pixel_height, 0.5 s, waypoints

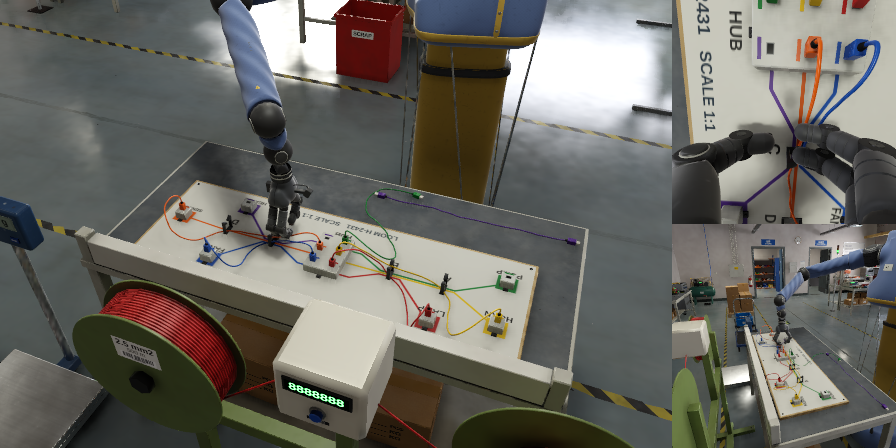R -141 1116 1307, 5 100 -1, -38 1 -93, 21, tips 0 -23 159, 15 21 160, -15 21 160. Base. Camera 1184, 0 64 76, 100 0 0

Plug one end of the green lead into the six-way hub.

R288236036499500500500t500499500i500501500m500500500 B500500500
